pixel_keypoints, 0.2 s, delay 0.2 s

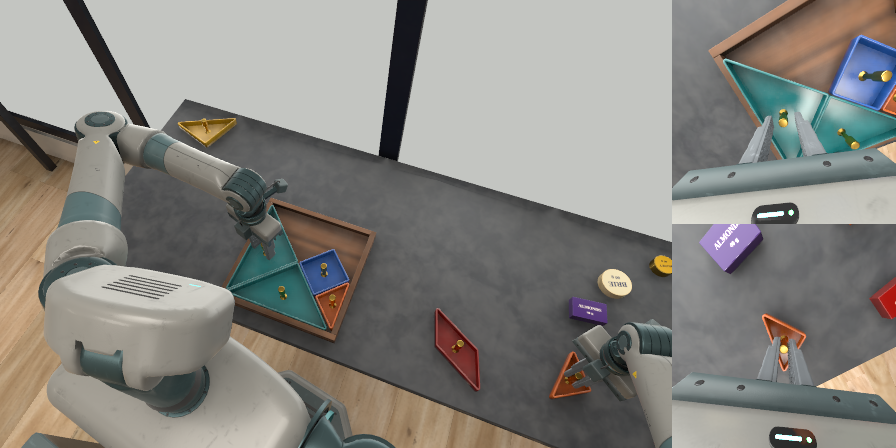R 525 336 968, 0 51 86, 46 76 -45, 15. L -185 62 1120, 0 51 86, 77 55 -32, 40. Base. Camera 1846, 0 -51 -86

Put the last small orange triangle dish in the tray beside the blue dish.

R764684446731699449737713455 L410463463427514466410493468 B500500500
